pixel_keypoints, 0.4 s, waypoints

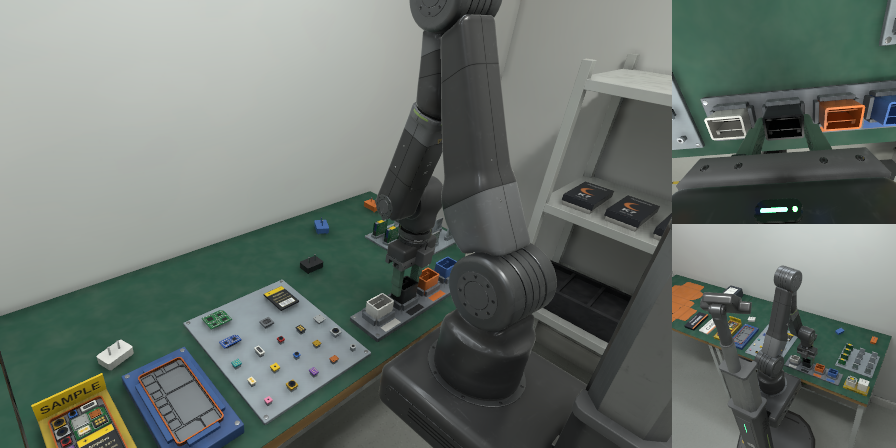R 157 138 977, -6 87 49, 75 -28 60, 51. Base. Camera 643, 6 -87 -48

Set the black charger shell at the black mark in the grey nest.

R575529506559603509576588503 B500500500
